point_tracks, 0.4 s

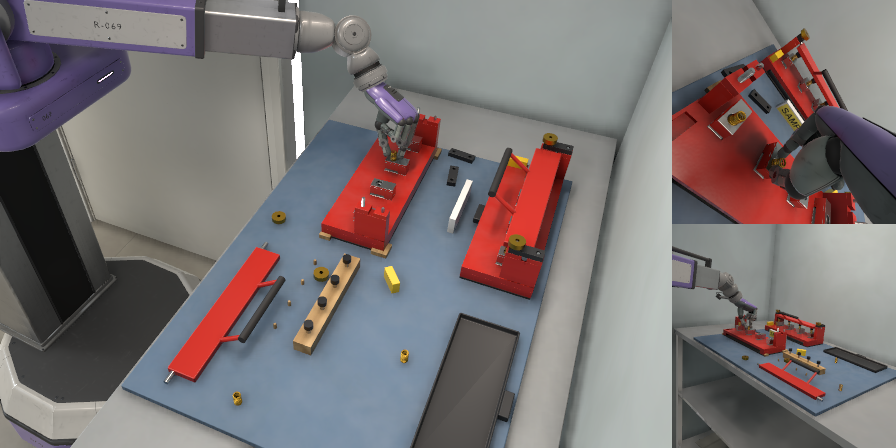R 112 -142 1211, -11 87 47, 92 27 -29, 0, tips 15 36 122, 16 63 122, 7 33 76, -8 29 69, -18 31 61. Base. Camera 820, 0 -72 -69
0: (402.6, 89.8, 1.154)
1: (387.8, 148.6, 1.214)
2: (397.4, 151.1, 1.208)
3: (0.015, 0.036, 0.122)
4: (0.016, 0.063, 0.122)
5: (0.007, 0.033, 0.076)
6: (-0.008, 0.029, 0.069)
7: (-0.018, 0.031, 0.061)
base: (0.000, 0.000, 0.000)

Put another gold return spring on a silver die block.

0: (404.0, 79.2, 1.139)
1: (385.7, 138.5, 1.200)
2: (401.4, 142.5, 1.191)
3: (0.015, 0.025, 0.122)
4: (0.015, 0.071, 0.123)
5: (0.007, 0.035, 0.082)
6: (-0.008, 0.031, 0.076)
7: (-0.018, 0.033, 0.066)
